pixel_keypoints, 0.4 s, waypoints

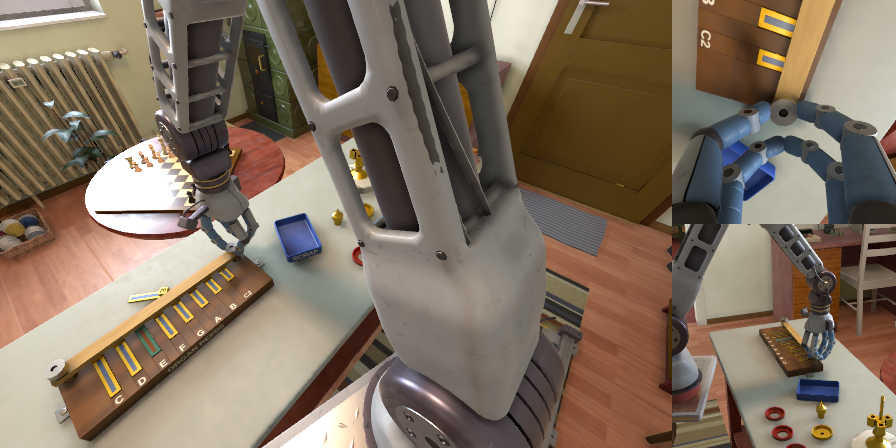R -214 36 598, 0 71 70, -93 -26 27, 20, tips 19 -18 147, 18 18 146, -18 5 142, -18 -6 143. Base. Camera 514, 0 -71 -71

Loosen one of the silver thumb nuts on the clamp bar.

R378458501406519518383526485t500499499i500502500m500501500r500499500 B500500500
